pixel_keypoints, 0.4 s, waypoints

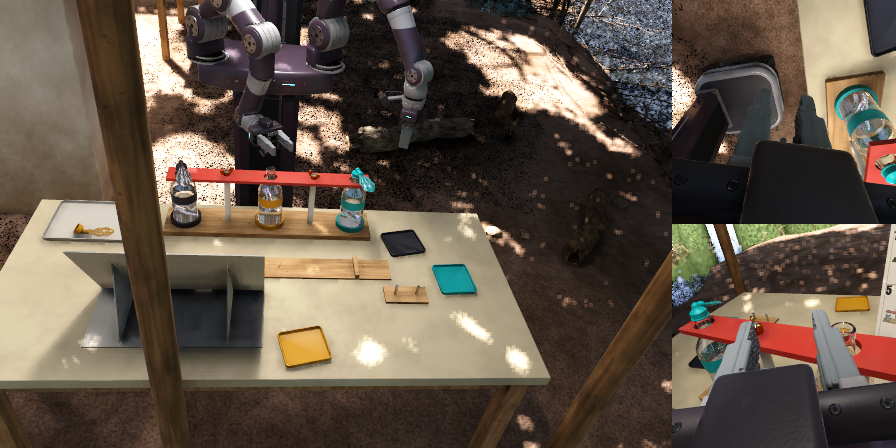R -160 -223 1589, 56 54 -63, -82 29 -49, 48. L 213 -256 1680, -11 78 62, -28 57 -77, 24. Base. Camera 1071, 10 -78 -62

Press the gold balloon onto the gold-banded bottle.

R424358500453380500433387500 L573320499564378499566368499 B468426502
